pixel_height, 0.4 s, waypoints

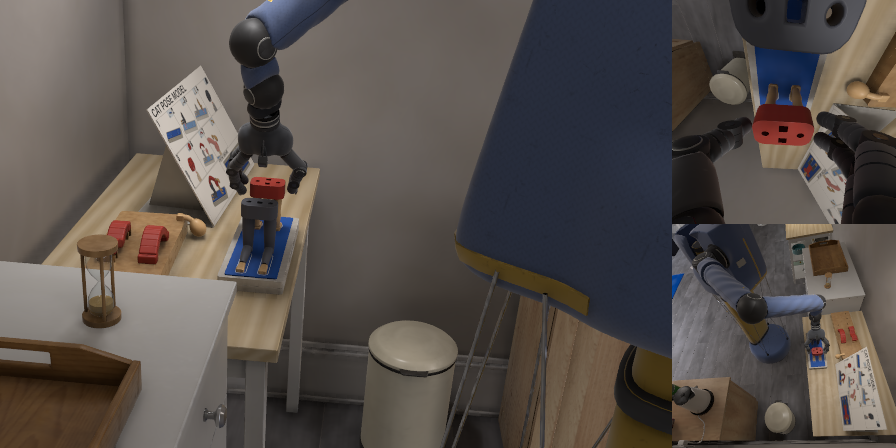R -106 659 1642, 2 91 42, -100 0 5, 85, tips 0 -55 177, 15 52 178, -15 53 178. Base. Camera 801, 3 41 91, 100 -6 0

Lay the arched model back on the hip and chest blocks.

R264168179499499501501t500500500i500501500m500500500 B500500500
